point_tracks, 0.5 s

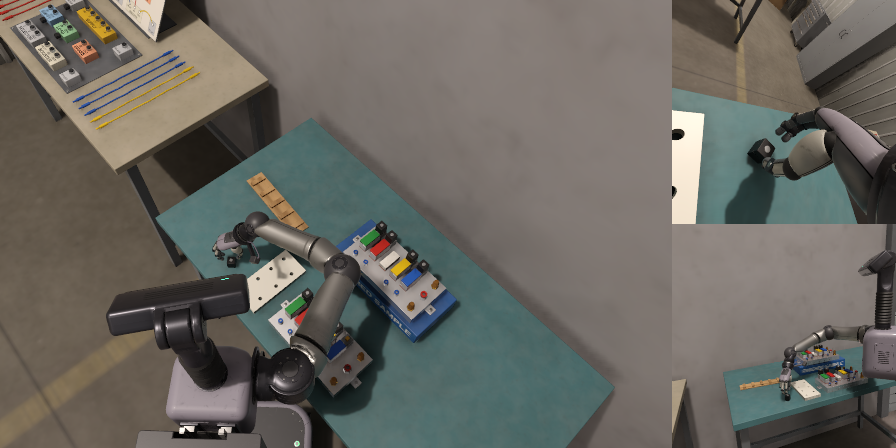R -316 96 1583, -4 51 86, -100 -6 -1, 34, tips 12 16 104, 20 62 106, 5 62 105, -8 33 55. Base. Camera 2323, 4 -51 -86
0: (223.3, 235.4, 1.480)
1: (238.2, 255.8, 1.583)
2: (220.0, 254.8, 1.582)
3: (0.012, 0.016, 0.104)
4: (0.020, 0.062, 0.106)
5: (0.005, 0.062, 0.105)
6: (-0.008, 0.033, 0.055)
base: (0.000, 0.000, 0.000)

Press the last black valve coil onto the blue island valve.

0: (224.6, 240.3, 1.502)
1: (239.4, 259.6, 1.606)
2: (221.3, 258.7, 1.605)
6: (-0.008, 0.033, 0.056)
